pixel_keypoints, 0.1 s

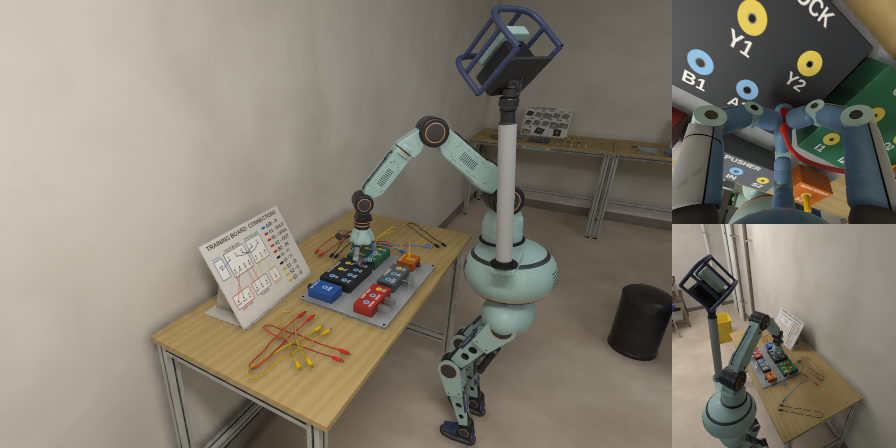R 99 150 1645, 1 92 39, 44 -35 82, 6, tips 0 -11 130, 10 5 131, -10 5 131. Base. Camera 1661, 0 -92 -39

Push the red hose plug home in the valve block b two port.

R525513499524556502526553496t500509494i485492487m515493487 B500500500
